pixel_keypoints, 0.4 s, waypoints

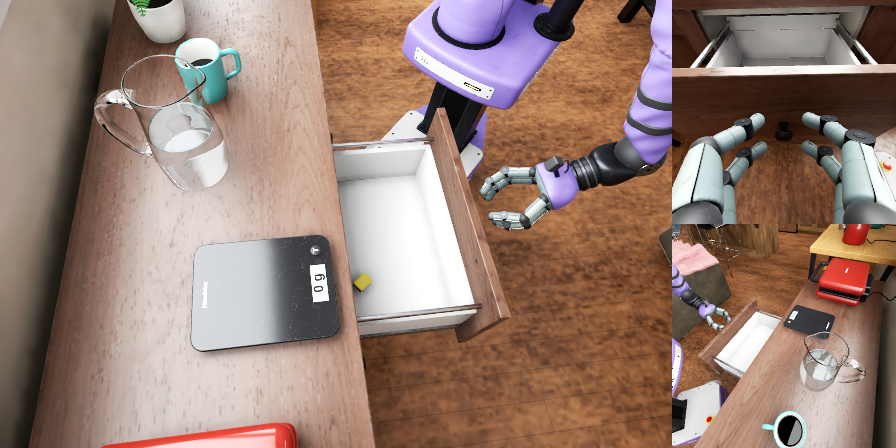R 317 -37 802, -84 33 44, -13 -89 44, 41, tips 19 -29 146, 18 28 147, -18 28 146, -18 -28 146. Camera 1401, 4 -45 -89

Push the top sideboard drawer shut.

R711444517654496515645458516t500500500i500500499m500500500r500500500
